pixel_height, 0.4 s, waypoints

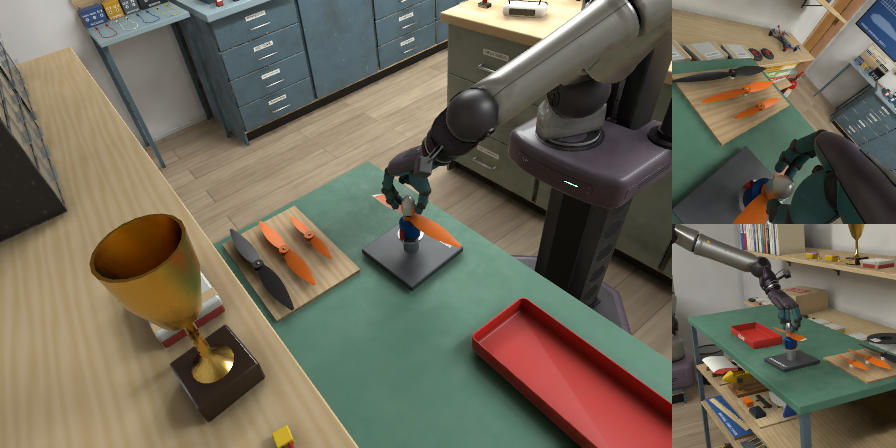R 49 575 671, 0 100 0, -80 0 61, 30, tips 15 24 124, 24 70 125, 6 69 125, -10 40 66, -22 39 60. Camera 711, -10 67 74, 99 15 0

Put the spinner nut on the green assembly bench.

R407204135500610499493t500503500i500496500m500496500r500500500l500500500
